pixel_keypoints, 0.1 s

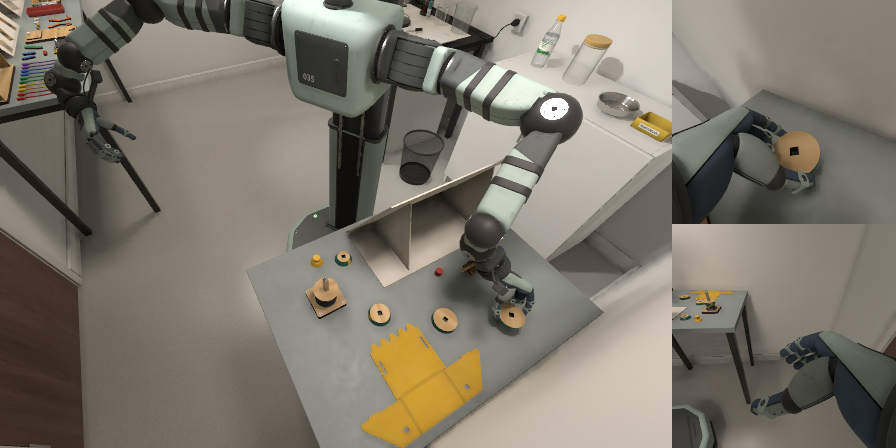R -554 -205 807, 69 44 57, 0 80 -61, 63, tips 13 1 105, 17 77 106, 3 77 105, -11 77 103. L 396 200 691, 5 93 37, -99 9 -10, 37, tips 12 -4 105, 12 -70 105, 5 -37 55, -9 -34 49. Base. Camera 701, 2 -61 -79

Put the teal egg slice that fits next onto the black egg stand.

R236339500297366503283399497t500500500i500500500m500501500r500500500 L684549448660623456679623447t500487500i501512499m500500499r500499499 B500500500
